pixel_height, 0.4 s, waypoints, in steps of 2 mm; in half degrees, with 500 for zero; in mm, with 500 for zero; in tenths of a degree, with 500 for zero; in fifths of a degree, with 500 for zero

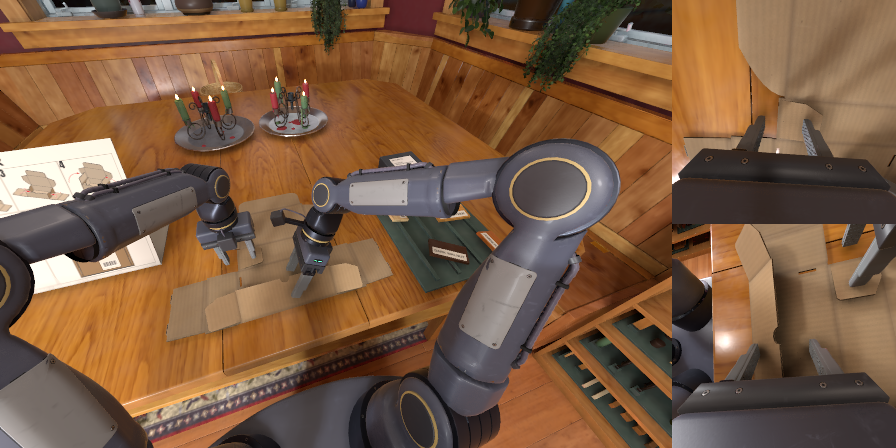R -95 500 308, -42 86 -28, -29 17 94, 71. L -240 504 376, 1 100 1, 95 -1 30, 53. Base. Head -17 46. Camera 1298, 0 72 69, 100 0 0

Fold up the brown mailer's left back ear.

R294280394503500499499 L238248410499500501501 B500500500 E501500
